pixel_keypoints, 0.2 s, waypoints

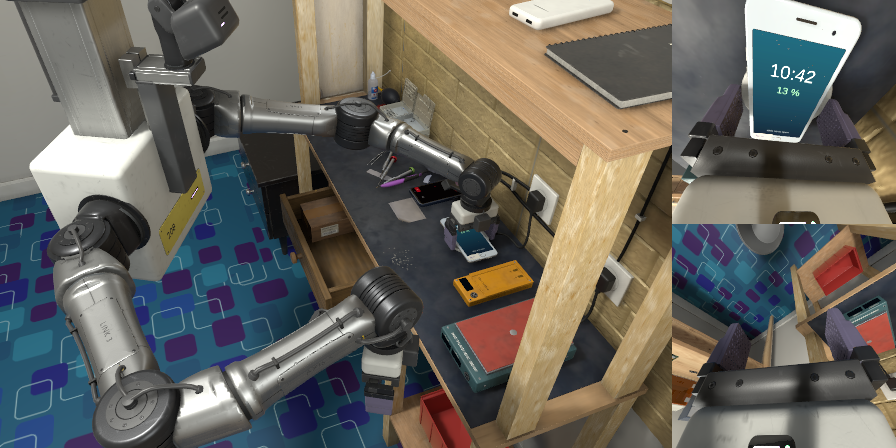R 73 232 833, 4 74 67, 19 -66 73, 94. L 323 30 1315, 4 74 67, 95 -23 20, 94. Base. Camera 934, -4 -74 -67

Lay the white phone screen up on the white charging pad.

R548652500 L638455496
